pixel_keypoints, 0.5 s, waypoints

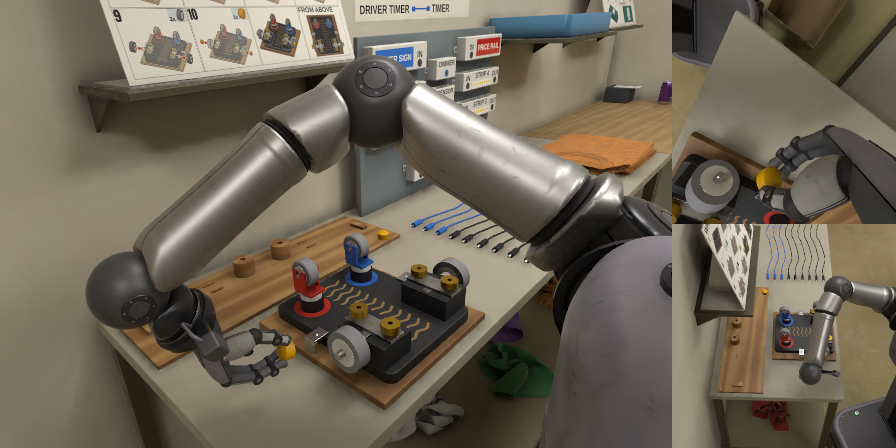R -69 153 543, 81 2 58, -31 86 40, 17, tips 13 24 104, 20 53 106, 5 53 105, -8 36 47. Base. Camera 426, -5 -91 -40

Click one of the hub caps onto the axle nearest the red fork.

R399806477483707498483728487t501512497i499492498m500495498r500499500 B500500500
